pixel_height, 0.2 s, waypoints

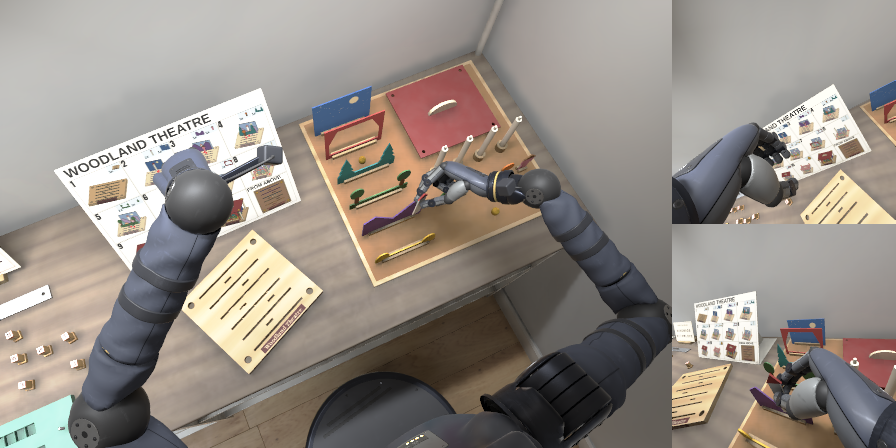R 178 921 380, -70 64 -33, -46 -4 89, 0, tips 15 39 124, 24 52 125, 7 53 125, -10 42 56, -22 42 51. L -200 698 300, 0 100 0, 56 0 -83, 30, tips 15 -24 124, 21 -69 126, 4 -69 125, -12 -70 122, -27 -72 109. Base. Camera 1083, 0 94 33, 100 0 0

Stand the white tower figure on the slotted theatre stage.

R400211158500496500500t502514495i498493497m499494497r500500500l500500500 L208192385500500500499t500500500i500500500m500500500r500500500l500500500 B500500500
